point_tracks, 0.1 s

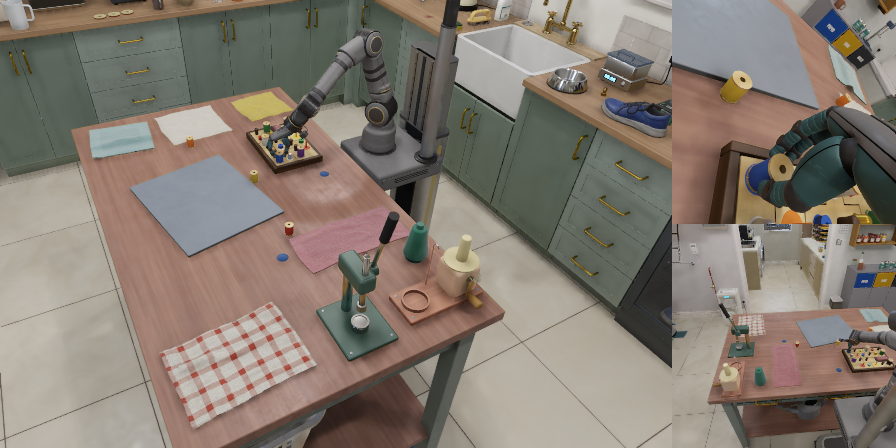R -202 -249 1850, -3 76 65, -100 -5 2, 21, tips 12 22 104, 20 55 105, 6 56 104. Base. Camera 1084, 4 -76 -65
0: (276.7, 123.6, 1.772)
1: (284.0, 153.6, 1.850)
2: (272.6, 153.0, 1.851)
3: (0.012, 0.022, 0.104)
4: (0.020, 0.055, 0.105)
5: (0.006, 0.056, 0.104)
base: (0.000, 0.000, 0.000)

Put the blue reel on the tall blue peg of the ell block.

0: (276.6, 123.1, 1.771)
1: (282.0, 153.0, 1.849)
2: (274.4, 152.6, 1.849)
3: (0.013, 0.022, 0.104)
4: (0.020, 0.055, 0.106)
5: (0.006, 0.055, 0.104)
